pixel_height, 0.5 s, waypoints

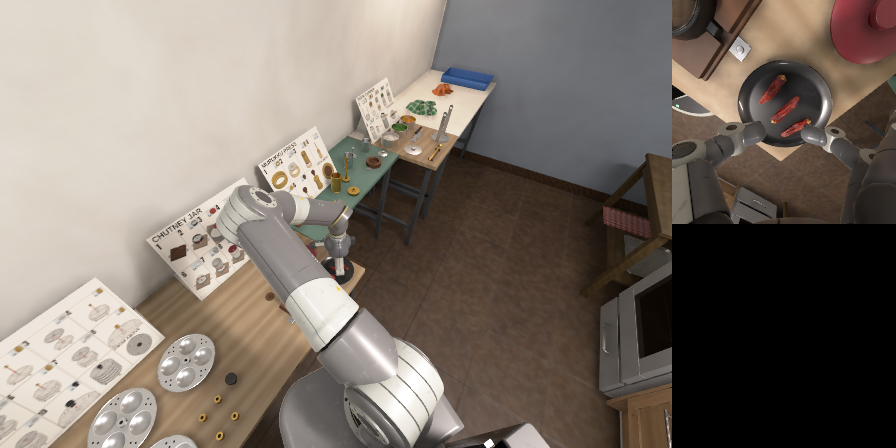R 5 915 621, 0 100 -1, -12 1 99, 40, tips 0 -33 158, 30 125 157, 0 30 160, -30 125 157. Base. Camera 975, 0 74 67, 100 0 0

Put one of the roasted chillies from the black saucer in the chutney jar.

R336262055501500500499t500500499i500500500m500499500r500501500 B500500500
